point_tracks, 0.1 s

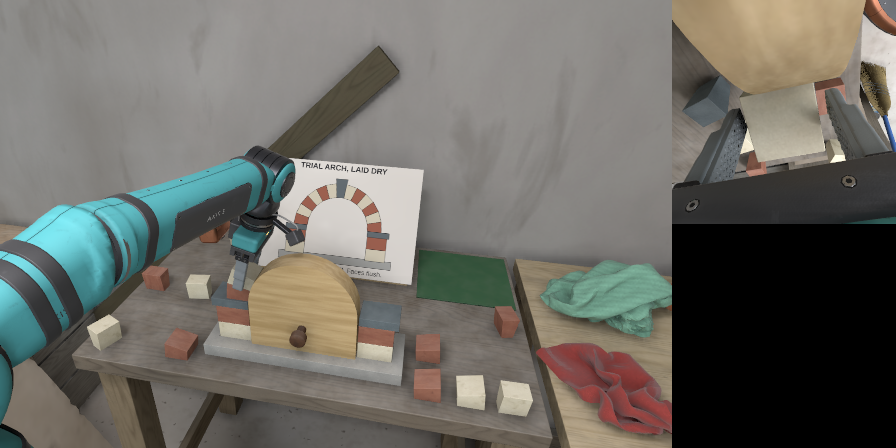R -180 98 899, -26 82 51, -21 47 -86, 66. Base. Camera 696, 2 -88 -48
0: (255.4, 222.5, 0.838)
1: (253.0, 260.3, 0.936)
2: (236.8, 284.3, 0.862)
base: (0.000, 0.000, 0.000)

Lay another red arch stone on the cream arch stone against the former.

0: (256.6, 217.7, 0.833)
1: (254.0, 256.3, 0.930)
2: (237.9, 280.1, 0.857)
